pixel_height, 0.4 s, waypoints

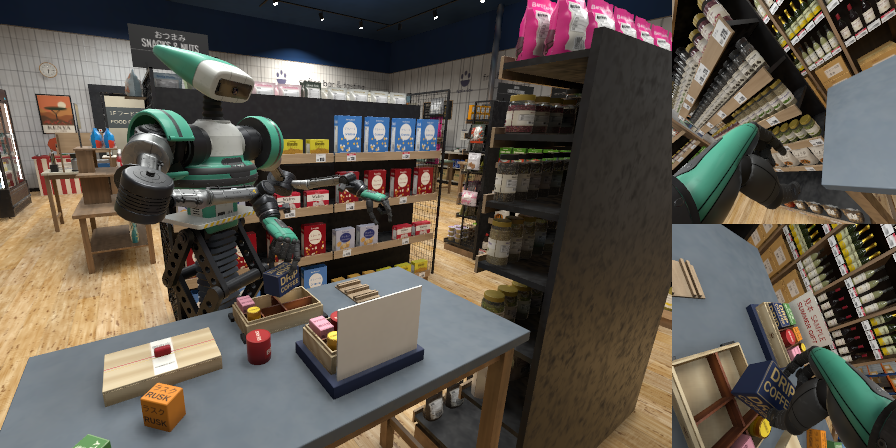R -143 358 865, -15 95 -28, 85 -2 -52, 32, tips 15 14 124, 15 79 125, 6 45 63, -10 43 56, -22 42 51. L 189 332 1307, 31 94 -16, -82 35 46, 27, tips 15 -18 125, 15 -76 126, 6 -43 74, -10 -40 66, -21 -39 59. Base. Camera 518, 0 26 97, 100 -1 0

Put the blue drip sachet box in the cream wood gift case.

R289262150501549503485t501523496i503476495m500500500r500500500l501500500 L382219186500500500501t500500500i500500500m500500500r500500500l500500500 B500500500
